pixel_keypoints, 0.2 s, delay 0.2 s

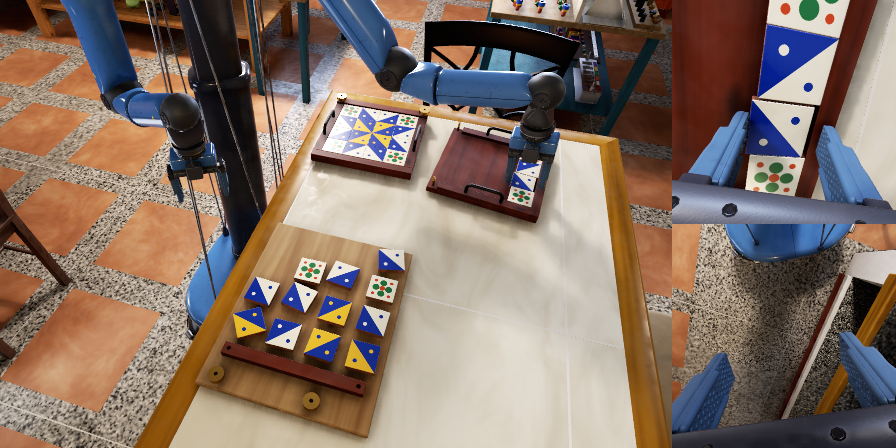R -314 -76 1104, 0 67 74, 98 -16 15, 94. L 442 -106 1088, 12 70 70, 90 22 -37, 61. Base. Camera 1793, 1 -67 -74

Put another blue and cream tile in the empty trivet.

R356391500 L699367499706436501673427498 B500500500
